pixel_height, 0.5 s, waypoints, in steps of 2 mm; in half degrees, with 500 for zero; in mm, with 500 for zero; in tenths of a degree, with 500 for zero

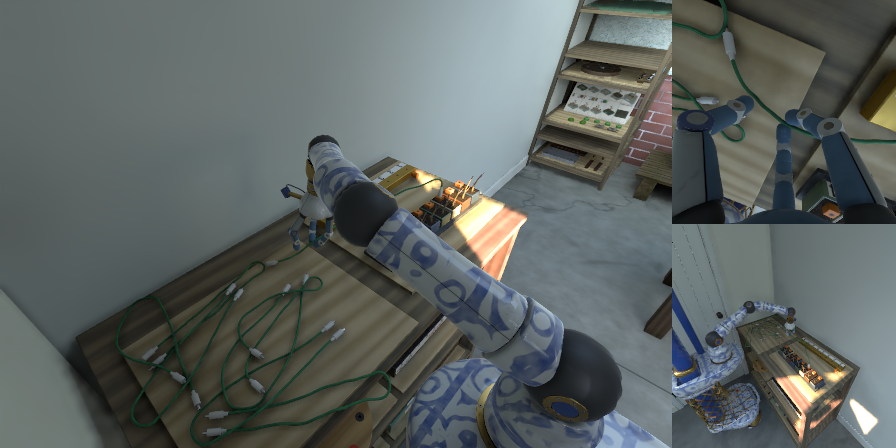R -81 630 715, -17 98 -9, 80 19 57, 30, tips 0 -47 147, 9 5 147, -10 5 147. Base. Camera 1537, -2 63 78, 100 3 0

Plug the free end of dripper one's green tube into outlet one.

R312251437499496496499i499500500m501500499 B500500500
